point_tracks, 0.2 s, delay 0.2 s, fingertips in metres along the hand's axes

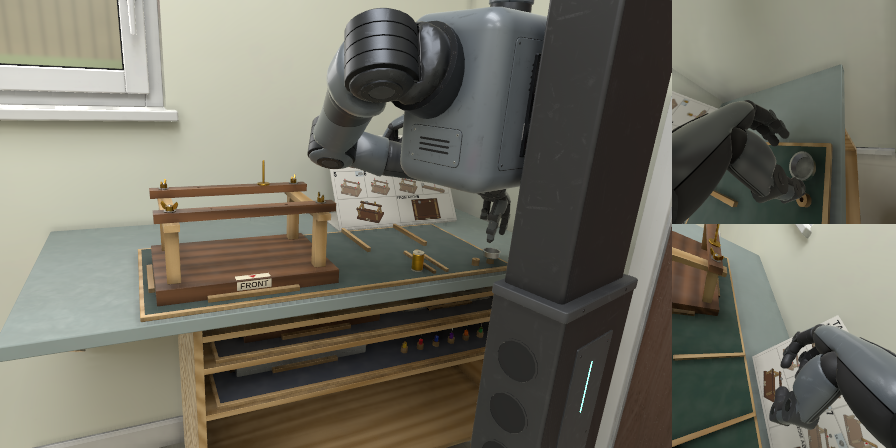R 179 -192 1311, -4 96 29, -94 -13 30, 14, tips 17 26 108, 26 68 109, 6 44 75, -13 40 66. L 388 20 1153, -5 95 29, -51 23 -83, 60, tips 17 -9 124, 27 -85 124, 6 -85 125, -13 -40 66. Base. Camera 432, 4 -96 -29
0: (402.8, 109.5, 1.277)
1: (405.2, 154.3, 1.306)
2: (393.3, 153.3, 1.316)
3 thumb: (0.017, 0.026, 0.108)
4 index: (0.026, 0.068, 0.109)
5 middle: (0.006, 0.044, 0.075)
6 ring: (-0.013, 0.040, 0.066)
10: (501.0, 183.2, 1.118)
11: (489.7, 235.4, 1.120)
12: (497.3, 227.4, 1.186)
13 thumb: (0.017, -0.009, 0.124)
14 index: (0.027, -0.085, 0.124)
15 middle: (0.006, -0.085, 0.125)
16 ring: (-0.013, -0.040, 0.066)
base: (0.000, 0.000, 0.000)

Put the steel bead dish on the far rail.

0: (402.5, 109.4, 1.276)
1: (404.9, 154.2, 1.306)
2: (392.9, 153.2, 1.316)
3 thumb: (0.017, 0.025, 0.108)
6 ring: (-0.013, 0.041, 0.066)
10: (500.1, 187.8, 1.121)
11: (489.0, 239.9, 1.124)
12: (496.6, 231.4, 1.191)
13 thumb: (0.017, -0.008, 0.123)
